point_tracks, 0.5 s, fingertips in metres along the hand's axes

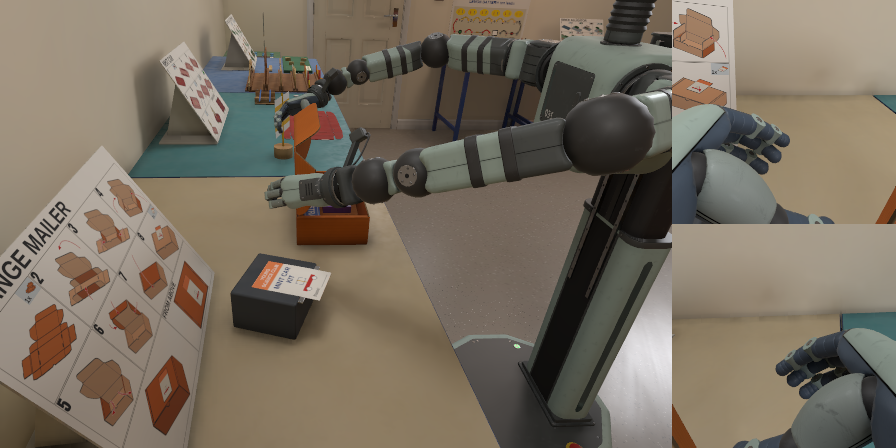R -113 -258 1142, -7 89 -45, -100 -7 2, 57, tips 13 5 105, 17 74 105, 3 76 105, -11 74 102. L -78 -60 799, -24 6 97, 97 -7 24, 60, tips 13 -5 105, 17 -80 106, 4 -75 105, -11 -74 102. Base. Camera 1318, 4 -87 -50
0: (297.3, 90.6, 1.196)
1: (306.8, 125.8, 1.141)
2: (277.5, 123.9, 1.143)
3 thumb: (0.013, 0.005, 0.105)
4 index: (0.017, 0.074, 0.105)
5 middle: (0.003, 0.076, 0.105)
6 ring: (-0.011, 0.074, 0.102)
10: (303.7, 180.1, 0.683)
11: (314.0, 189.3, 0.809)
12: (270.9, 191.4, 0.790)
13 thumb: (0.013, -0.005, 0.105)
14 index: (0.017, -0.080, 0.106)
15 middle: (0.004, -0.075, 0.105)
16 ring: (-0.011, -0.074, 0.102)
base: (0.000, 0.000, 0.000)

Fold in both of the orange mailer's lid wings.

0: (298.2, 89.9, 1.196)
1: (306.8, 125.1, 1.140)
2: (278.8, 123.1, 1.142)
3 thumb: (0.013, 0.006, 0.105)
4 index: (0.017, 0.072, 0.105)
5 middle: (0.003, 0.073, 0.105)
6 ring: (-0.011, 0.073, 0.102)
10: (304.9, 179.0, 0.682)
11: (314.3, 188.4, 0.808)
12: (272.9, 190.5, 0.789)
14 index: (0.017, -0.075, 0.106)
15 middle: (0.004, -0.074, 0.105)
16 ring: (-0.011, -0.073, 0.102)
